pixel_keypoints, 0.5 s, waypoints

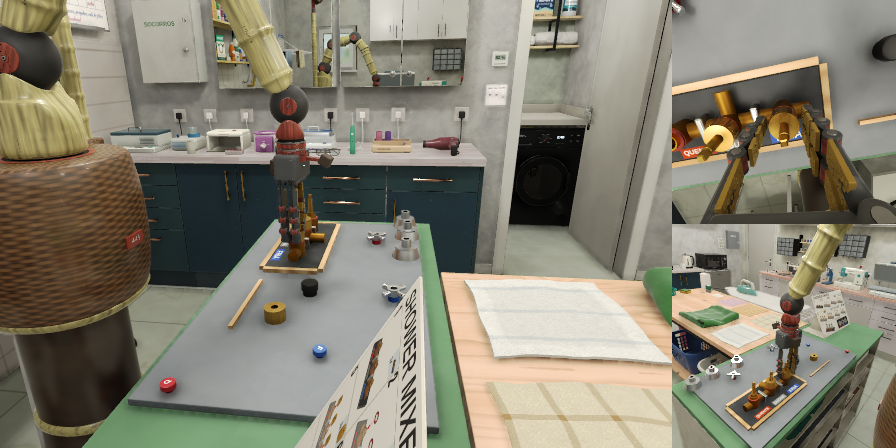R -92 14 999, 2 94 33, -29 32 -90, 46. Base. Camera 1307, -2 -94 -33

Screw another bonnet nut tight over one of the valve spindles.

R456431500461501493457513508 B500500500
